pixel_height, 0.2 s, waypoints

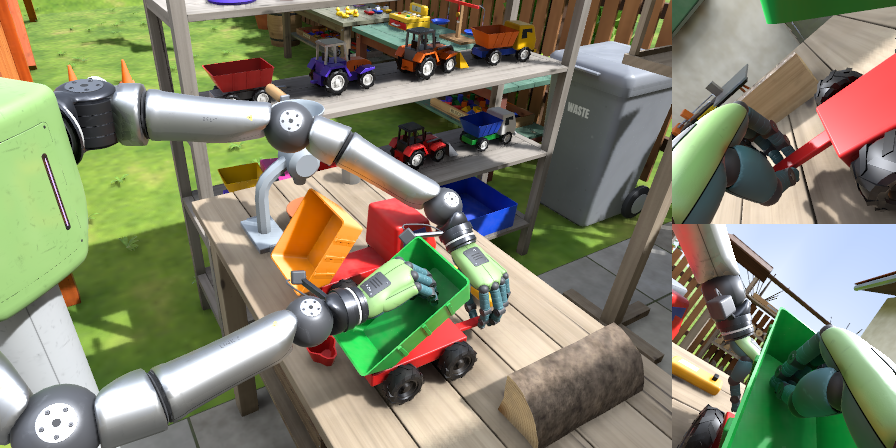R 141 577 668, 67 64 38, 56 -77 31, 0, tips 14 47 122, 21 51 126, 5 49 124, -12 51 122, -28 53 109. L 269 682 713, 14 96 -23, -45 27 85, 11, tips 15 -34 123, 20 -59 126, 2 -60 126, -12 -52 121, -28 -54 109. Camera 731, 0 55 83, 100 0 0

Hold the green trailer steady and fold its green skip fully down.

R424300127491500518500t507534477i498476487m501490494l500500500 L478318049499500500489t506459477i499525488m502516492r501502499l500500500
